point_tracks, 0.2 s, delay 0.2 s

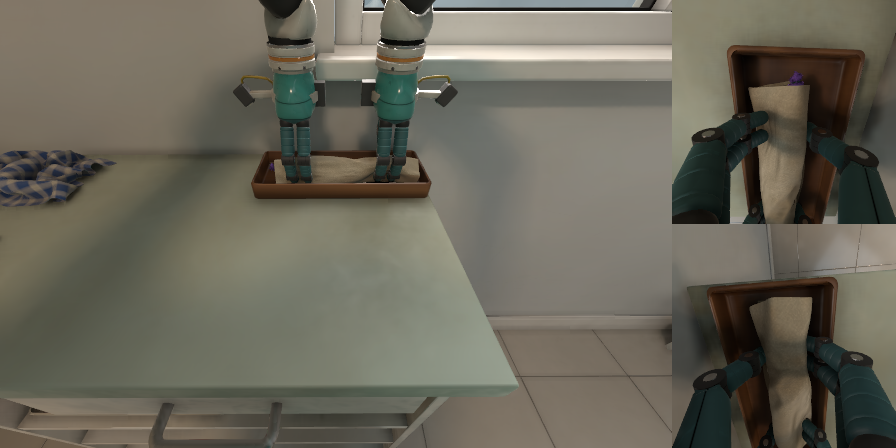R 82 -100 434, 1 71 71, -1 71 -71, 28, tips 0 -23 146, 12 22 147, -12 22 147. L -58 -98 433, 0 73 68, 1 -68 73, 35, tips 0 27 146, 12 -25 147, -12 -25 147. Base. Head 0 42. Camera 1050, 0 -74 -67
0: (393.6, 89.5, 0.348)
1: (380.9, 157.5, 0.451)
2: (384.3, 172.8, 0.417)
3: (0.000, -0.023, 0.146)
4: (0.012, 0.022, 0.147)
5: (-0.012, 0.022, 0.147)
10: (294.1, 90.0, 0.351)
11: (303.2, 158.2, 0.453)
12: (299.7, 174.7, 0.413)
13: (0.000, 0.027, 0.146)
14: (0.012, -0.025, 0.147)
15: (-0.012, -0.025, 0.147)
base: (0.000, 0.000, 0.000)
head: (-0.002, 0.733)

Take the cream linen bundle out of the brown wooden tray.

0: (393.5, 88.6, 0.348)
1: (380.1, 153.0, 0.457)
2: (384.2, 173.4, 0.416)
3: (0.000, -0.032, 0.146)
4: (0.012, 0.031, 0.147)
5: (-0.012, 0.030, 0.147)
10: (293.8, 89.6, 0.350)
11: (303.5, 154.3, 0.459)
12: (299.5, 175.1, 0.414)
13: (0.000, 0.033, 0.146)
14: (0.012, -0.031, 0.147)
15: (-0.012, -0.031, 0.147)
